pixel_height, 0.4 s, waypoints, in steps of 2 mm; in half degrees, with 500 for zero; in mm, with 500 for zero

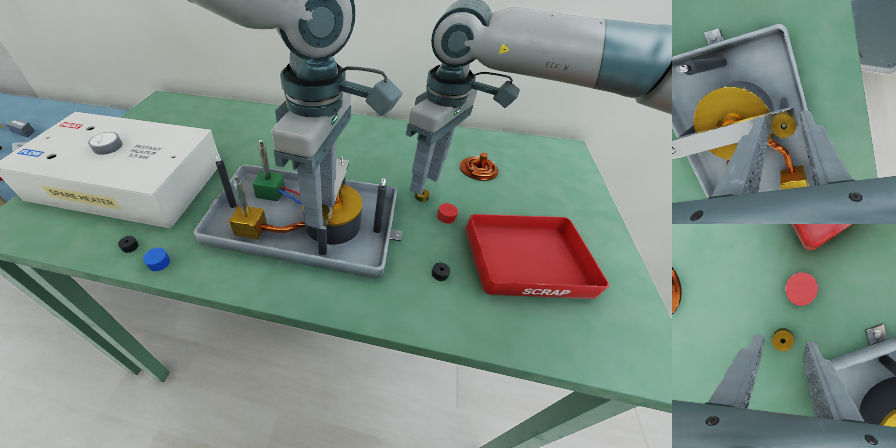R 173 410 498, 0 100 0, -69 0 -73, 45. L -24 348 357, 0 100 0, -36 0 -93, 38. Camera 1279, 0 73 68, 100 0 0

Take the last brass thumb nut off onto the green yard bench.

R424179435500500500500 L319208465500628500500
